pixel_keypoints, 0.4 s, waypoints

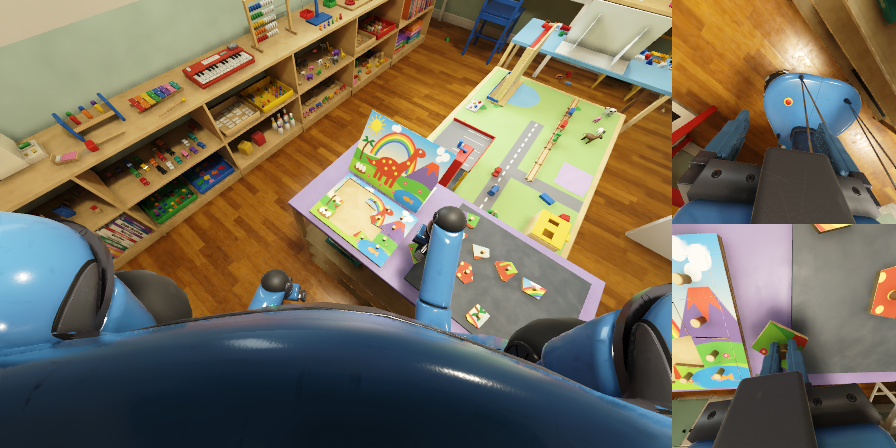R 295 93 777, 1 46 89, 84 48 -26, 12. L -169 266 823, 0 46 89, 99 10 -5, 94. Base. Camera 1580, 0 -46 -89

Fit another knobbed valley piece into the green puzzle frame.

R552487546542511536548513544 L447597500 B500500500
